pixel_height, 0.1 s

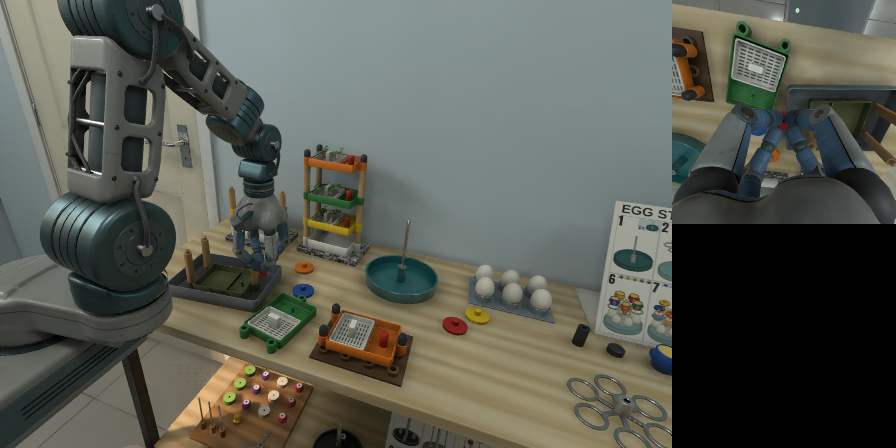R -141 409 668, 0 100 0, -53 0 85, 11, tips 0 -15 157, 14 0 157, 0 15 157, -16 0 157. Base. Camera 529, 2 42 91, 100 -4 0

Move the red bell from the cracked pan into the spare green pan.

R279275094500500499489t500509495i484500491m500485491r515500492 B500500500
